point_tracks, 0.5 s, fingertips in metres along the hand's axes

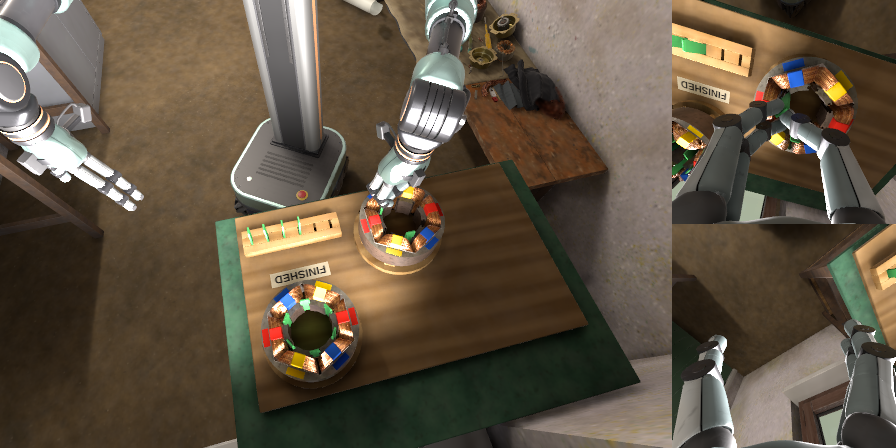R -430 -67 636, 0 45 89, 94 30 -15, 126, tips 0 -75 146, 12 74 147, -12 74 147. L 103 -54 685, -10 41 91, 89 -37 27, 0, tips 0 4 145, 12 -8 146, -12 -3 145. Base. Camera 756, 0 -45 -89
0: (47.4, 142.3, 0.529)
1: (62.4, 174.5, 0.647)
2: (130.6, 197.7, 0.625)
3 thumb: (0.000, -0.075, 0.146)
4 index: (0.012, 0.074, 0.147)
5 middle: (-0.012, 0.074, 0.147)
10: (405.7, 159.2, 0.576)
11: (392.4, 193.1, 0.687)
12: (383.6, 196.7, 0.682)
13 thumb: (0.000, 0.004, 0.145)
14 index: (0.012, -0.008, 0.146)
15 middle: (-0.012, -0.003, 0.145)
base: (0.000, 0.000, 0.000)

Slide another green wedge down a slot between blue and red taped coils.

0: (47.5, 142.4, 0.529)
1: (62.5, 174.6, 0.647)
2: (130.7, 197.8, 0.625)
10: (404.8, 163.0, 0.584)
11: (391.8, 195.9, 0.695)
12: (383.0, 199.5, 0.689)
13 thumb: (0.000, -0.005, 0.140)
14 index: (0.012, 0.002, 0.142)
15 middle: (-0.012, 0.003, 0.143)
